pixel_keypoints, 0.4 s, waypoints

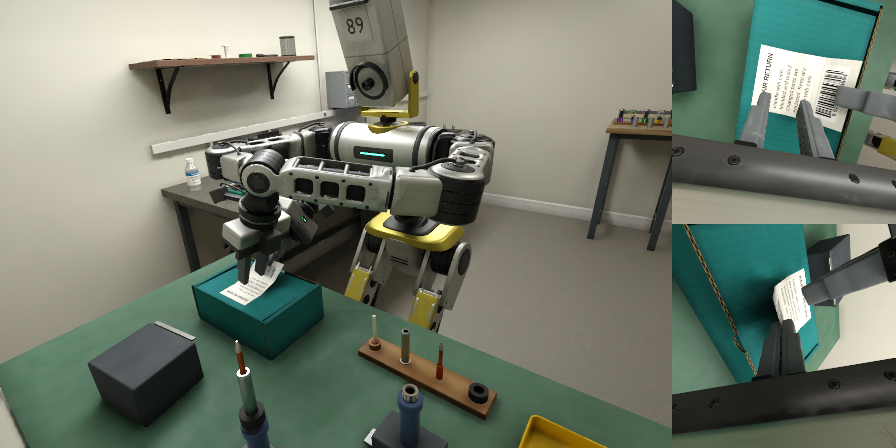R -133 74 751, -45 83 -32, -43 -52 -74, 0. L -156 89 686, -22 80 55, 63 -32 71, 28. Base. Camera 467, -6 -92 -39

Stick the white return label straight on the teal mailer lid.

R463487505438562506432556506 L414514543418580538398596539
